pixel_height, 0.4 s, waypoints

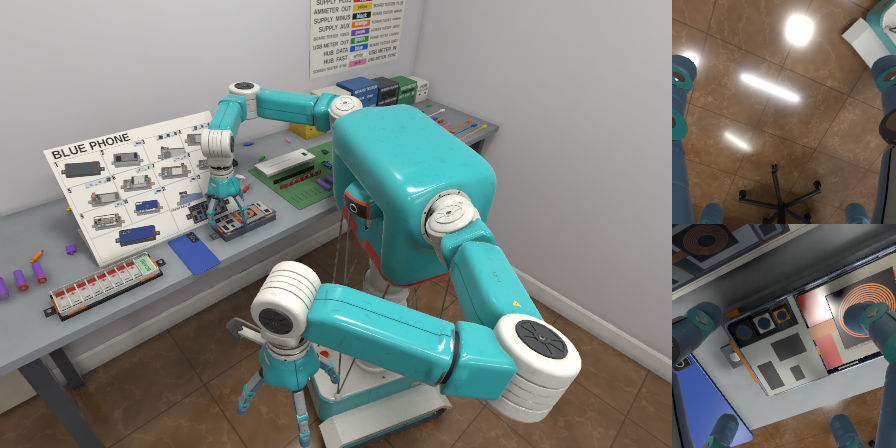R -265 667 875, 0 100 0, 89 0 -46, 98, tips 0 -56 124, 55 0 124, 0 55 123, -55 0 123. L -37 574 312, 0 100 0, -36 0 93, 126, tips 0 73 123, 73 0 123, 0 -73 123, -73 0 123. Base. Camera 729, 3 62 79, 100 -6 0

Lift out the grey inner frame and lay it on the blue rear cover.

R240206062500451500501t500501500i500500500m500500500r500500500 L289391155500500500500 B500500500
